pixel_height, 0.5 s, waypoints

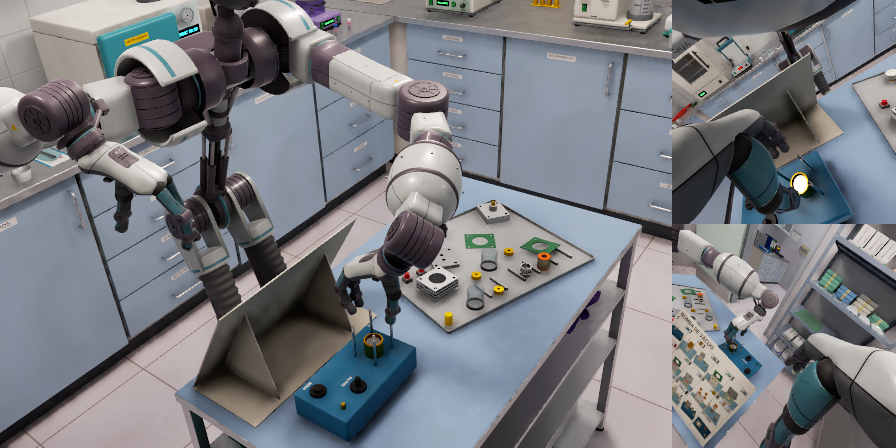R -363 611 1002, 0 100 1, 93 0 -37, 119, tips 21 -14 152, 30 130 154, 6 130 155. L -3 898 1101, 0 100 1, 81 1 -58, 63, tips 21 -16 153, 34 -99 155, 9 -99 155. Base. Camera 1075, -5 53 85, 100 8 0

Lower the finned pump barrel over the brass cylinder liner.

R155228465500500500500t500500500i500500500m500500500 L380292191501460501517t500508500i500491500m500491500 B500500500
